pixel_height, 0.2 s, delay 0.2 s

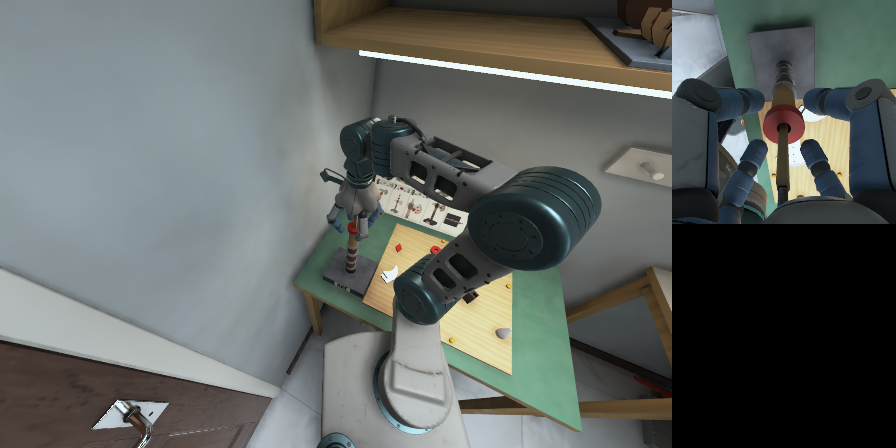R 53 488 404, 0 100 0, 98 0 22, 56, tips 0 -37 157, 38 0 157, 0 37 157, -37 0 157. Base. Camera 772, 0 77 64, 100 0 0

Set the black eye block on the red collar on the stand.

R355214328500500500501t500499500i501500500m500500500r499500500 B500500500
